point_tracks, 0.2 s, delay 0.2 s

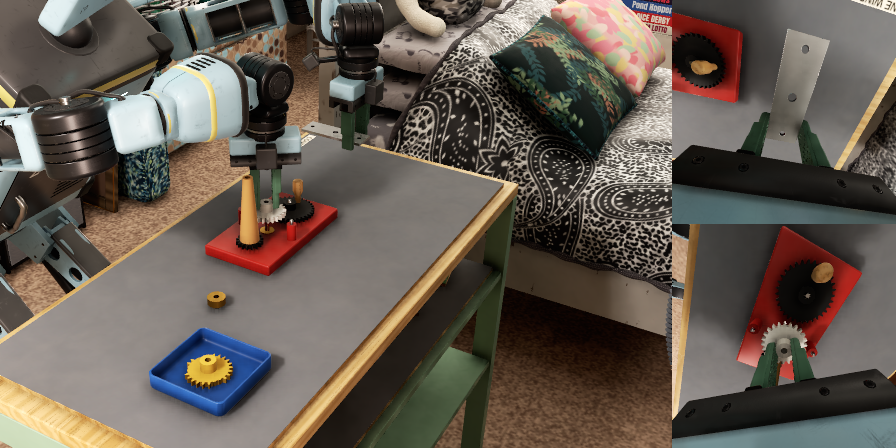R -114 -39 1460, -2 86 50, 99 -5 13, 19. L 33 -153 1594, -3 86 51, 50 -43 75, 39. Base. Camera 1592, 2 -86 -50
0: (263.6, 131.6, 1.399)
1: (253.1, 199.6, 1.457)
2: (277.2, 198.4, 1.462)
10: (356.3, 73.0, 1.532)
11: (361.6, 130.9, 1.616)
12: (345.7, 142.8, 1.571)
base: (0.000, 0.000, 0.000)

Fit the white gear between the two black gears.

0: (264.2, 135.1, 1.402)
1: (259.0, 202.5, 1.461)
2: (271.6, 201.9, 1.463)
10: (356.1, 72.7, 1.532)
11: (360.2, 131.6, 1.612)
12: (346.8, 141.5, 1.575)
